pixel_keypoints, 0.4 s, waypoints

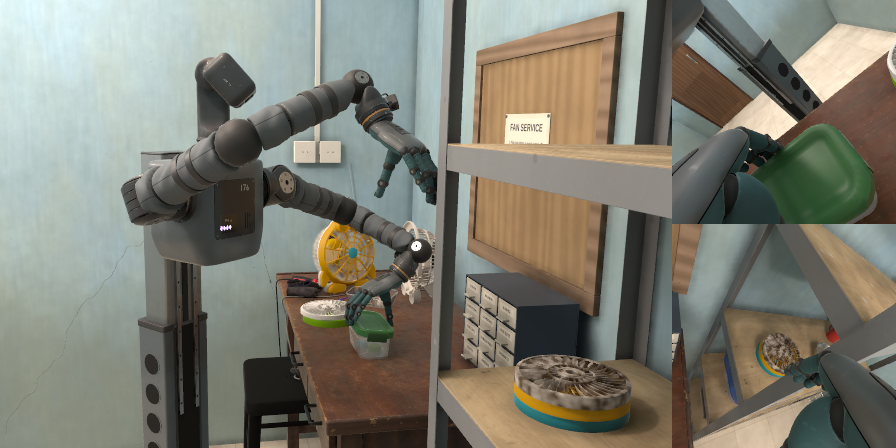R 131 -55 1136, -2 99 16, 82 10 -56, 96, tips 15 -12 123, 21 106 124, 4 106 125, -13 107 122, -28 104 102. L 86 249 1588, -12 99 8, 97 10 21, 96, tips 15 9 124, 21 -102 125, 4 -101 125, -12 -101 121, -28 -97 106. Camera 1328, 1 -99 -16

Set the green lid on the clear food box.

R572356500543451500598458500 L534577498550646499512645501t499485503i499509503m500503500r500502501
